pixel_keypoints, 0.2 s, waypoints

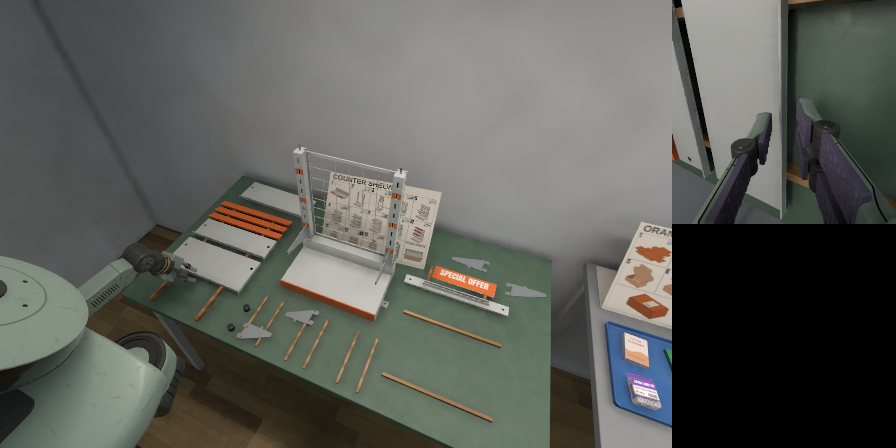R -524 177 1235, 21 32 92, -35 91 -23, 21. Base. Camera 1796, -2 -71 -70

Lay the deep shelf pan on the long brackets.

R336564517361566515356582516
